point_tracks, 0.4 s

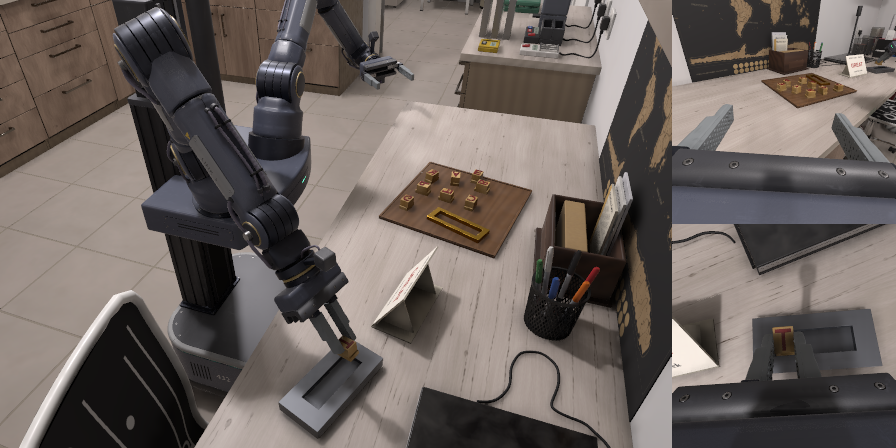R 10 187 800, 50 85 15, -63 47 -62, 21. L 177 -438 1517, 44 59 -67, -90 31 -32, 110. Base. Camera 1450, -1 -80 -60
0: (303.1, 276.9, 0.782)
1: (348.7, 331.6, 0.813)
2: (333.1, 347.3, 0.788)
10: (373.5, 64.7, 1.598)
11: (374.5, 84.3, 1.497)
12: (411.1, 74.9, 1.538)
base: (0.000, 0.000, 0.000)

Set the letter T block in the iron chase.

0: (304.1, 276.3, 0.784)
1: (345.7, 334.8, 0.808)
2: (338.0, 342.5, 0.795)
10: (373.5, 64.8, 1.598)
11: (374.5, 84.3, 1.497)
12: (411.0, 74.9, 1.538)
